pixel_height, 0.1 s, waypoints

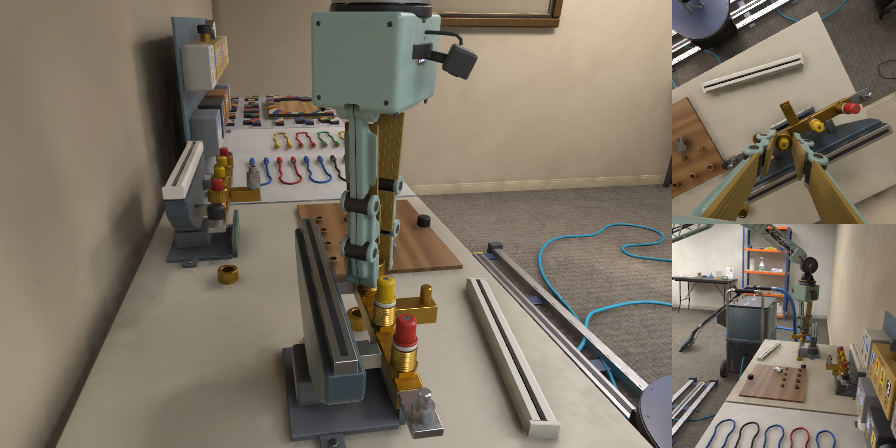R 40 233 463, 0 100 0, -44 0 -90, 31. Base. Camera 379, 0 39 92, 100 -1 0

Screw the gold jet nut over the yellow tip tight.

R370254147500501500490 B500499500
